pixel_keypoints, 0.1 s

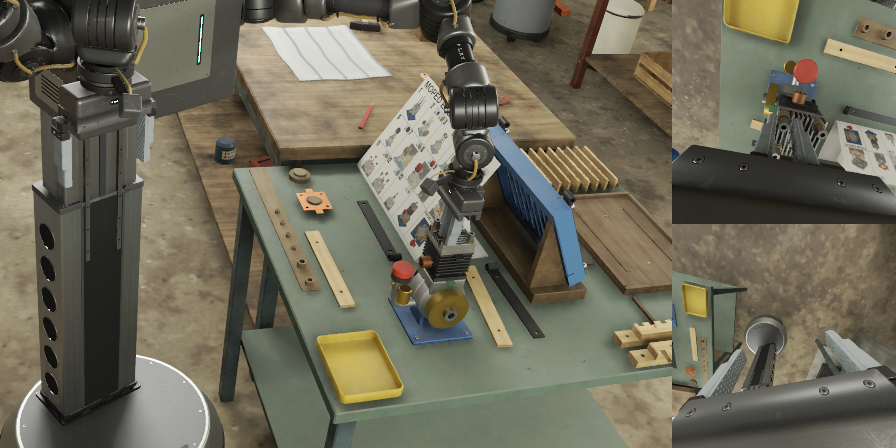R -309 -81 1258, -15 81 57, -71 32 -63, 110. L 222 21 1857, -15 81 57, -32 -59 74, 21. Base. Camera 2086, 15 -81 -57

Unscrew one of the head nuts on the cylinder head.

R271290500 L624439500611506501610523499 B500500500
